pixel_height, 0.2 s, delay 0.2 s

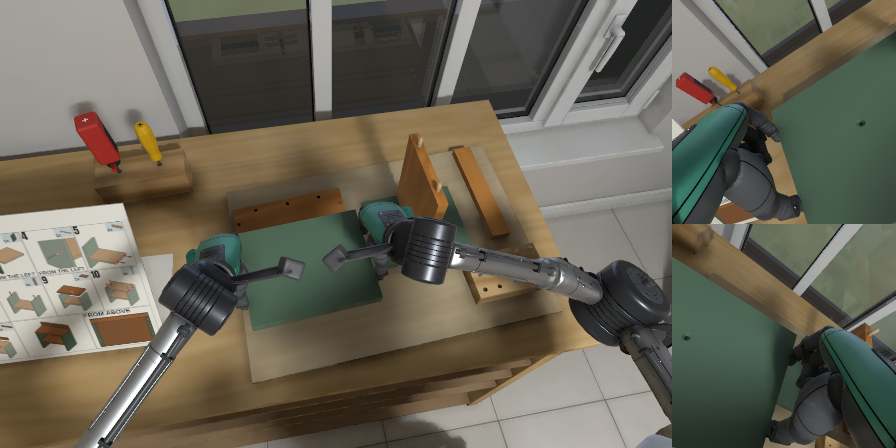R 57 655 329, -8 100 -2, -20 1 98, 44, tips 7 7 124, 12 89 125, 6 44 73, -10 40 65, -21 39 58. L -138 656 282, 8 100 1, 26 -1 -96, 43, tips 9 -8 124, 12 -88 125, 6 -44 72, -10 -40 65, -21 -39 58. Base. Camera 880, 1 87 50, 100 -1 0

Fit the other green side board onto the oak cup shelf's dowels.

R387215297500498501498t507500501i503498500m500500500r500500500l500500500 L263240296501503499499t506500501i504503500m500500500r500500500l500500500 B500500500
